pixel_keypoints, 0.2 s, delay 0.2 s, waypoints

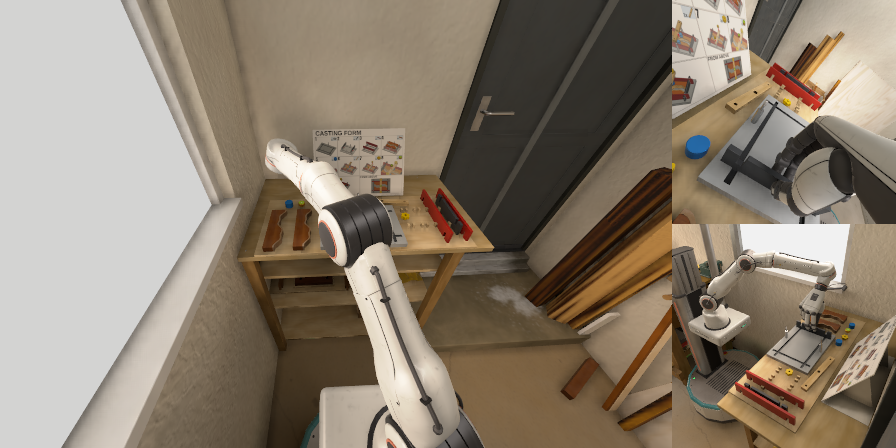R -20 -28 849, 3 75 66, 100 -4 -1, 4, tips 21 54 176, 34 79 178, 9 80 177, -15 61 79, -31 60 72. Camera 601, 0 -76 -65

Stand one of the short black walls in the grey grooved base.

R492448500489488500498488500t500497500i501502500m500502500r500500500l501500500
